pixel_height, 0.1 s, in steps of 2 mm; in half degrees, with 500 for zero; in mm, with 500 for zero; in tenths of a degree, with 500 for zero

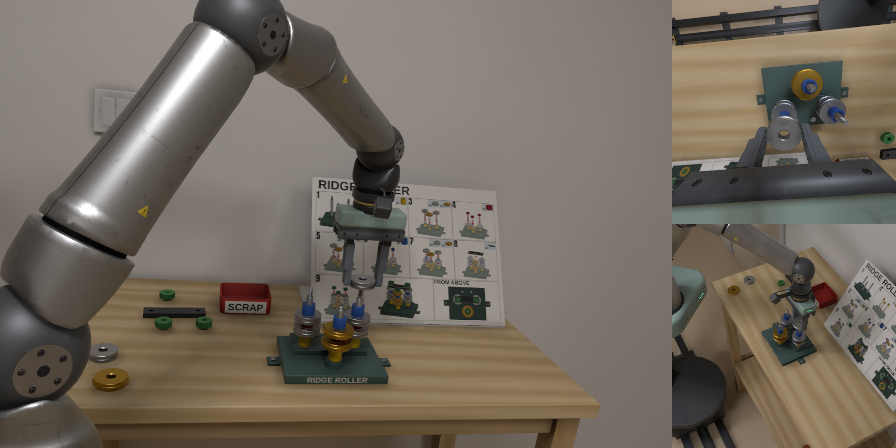R 83 327 928, 0 100 0, -98 0 -19, 44. Base. Camera 1319, 3 25 97, 99 -12 0

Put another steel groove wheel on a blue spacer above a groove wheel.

R361282492500500500490 B500500500
